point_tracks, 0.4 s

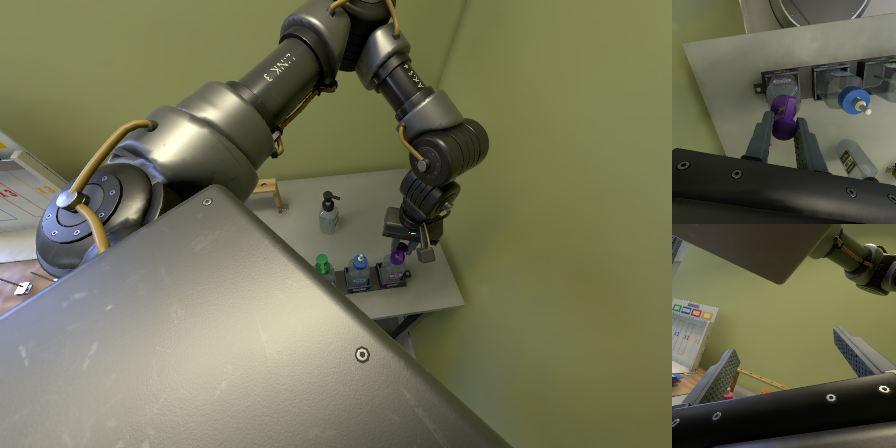R -55 144 439, -53 -85 -4, 83 -51 -23, 110. L 155 57 598, 0 55 83, -98 -18 11, 25. Base. Head 43 56. Camera 708, 0 -55 -83
0: (339.5, 362.9, 0.443)
1: (274.1, 321.4, 0.453)
2: (334.3, 289.1, 0.424)
10: (414.0, 218.4, 0.498)
11: (391.1, 245.3, 0.600)
12: (410.1, 248.9, 0.595)
base: (0.000, 0.000, 0.000)
head: (0.749, 0.984)

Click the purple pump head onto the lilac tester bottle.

0: (339.5, 362.8, 0.444)
1: (274.1, 321.3, 0.454)
2: (334.3, 289.0, 0.424)
10: (412.9, 220.4, 0.503)
11: (392.4, 247.2, 0.605)
12: (407.1, 249.7, 0.602)
head: (0.748, 0.984)
